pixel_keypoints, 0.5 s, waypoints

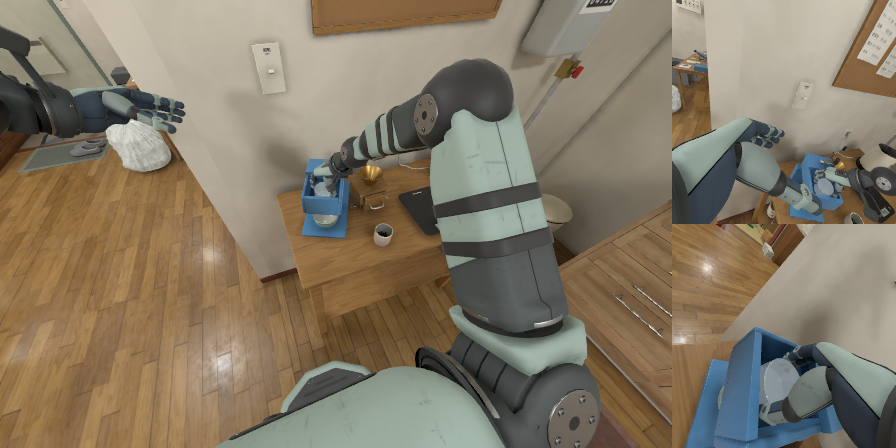R -36 -100 689, 0 62 79, -75 -52 41, 57, tips 13 5 105, 20 73 105, 5 75 105, -9 36 47. L -275 -182 380, 85 9 51, 33 67 -66, 81, tips 13 10 103, 18 -89 104, 3 -89 105, -11 -90 102. Camera 670, 0 -61 -79

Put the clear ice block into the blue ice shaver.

R486408519496463521481448513t500499500i500501500m500501500r500500500 L235297499333356499342325499
